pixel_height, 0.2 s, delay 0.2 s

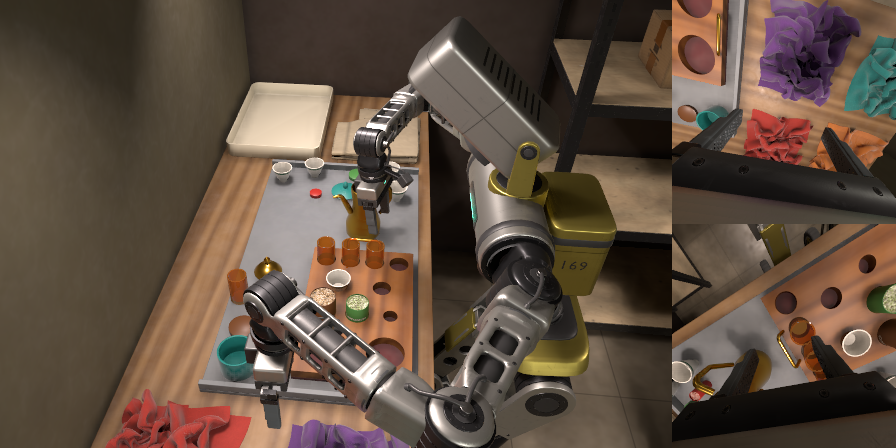R 101 908 1091, 13 99 -6, -39 0 -92, 74. L -89 811 553, 0 100 0, -10 0 -99, 110. Base. Camera 1063, 0 65 76, 100 0 0

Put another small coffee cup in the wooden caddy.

R386186185500508499501 L280386252 B500500500
